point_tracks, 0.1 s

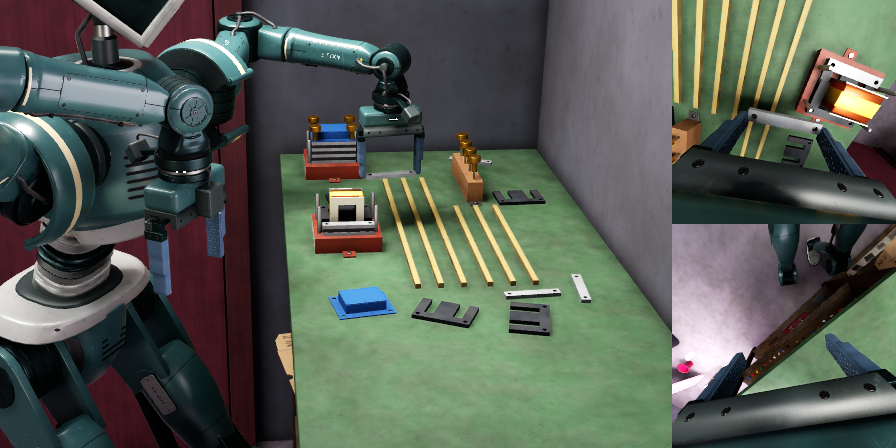R -183 52 1335, 0 92 39, 44 -35 83, 110. L 103 -106 2036, 1 92 40, -98 8 -16, 96. Base. Camera 1623, 0 -92 -39
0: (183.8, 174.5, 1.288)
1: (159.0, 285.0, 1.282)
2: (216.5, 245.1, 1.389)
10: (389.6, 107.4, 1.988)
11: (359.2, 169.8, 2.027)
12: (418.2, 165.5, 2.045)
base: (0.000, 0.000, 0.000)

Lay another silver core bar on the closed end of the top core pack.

0: (183.8, 174.0, 1.288)
1: (159.1, 284.5, 1.282)
2: (216.6, 244.6, 1.389)
10: (365.8, 115.6, 1.999)
11: (338.5, 176.6, 2.041)
12: (391.5, 174.3, 2.052)
